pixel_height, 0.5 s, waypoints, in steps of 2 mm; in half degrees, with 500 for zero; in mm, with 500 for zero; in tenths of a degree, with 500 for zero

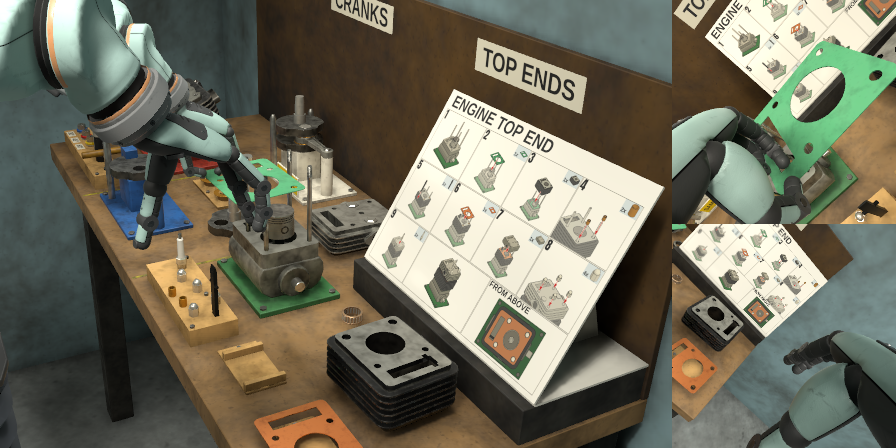R -110 316 637, 0 100 0, 89 0 46, 81, tips 13 -10 103, 18 89 104, 3 90 105. L -162 449 1060, 0 100 0, -89 0 -46, 5, tips 15 -25 91, 15 -49 92, 5 -37 58. Base. Camera 1477, 1 44 90, 100 -2 0

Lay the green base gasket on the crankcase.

R199225581 L234138510500500500495t501496498i500504498m500500500 B500500500
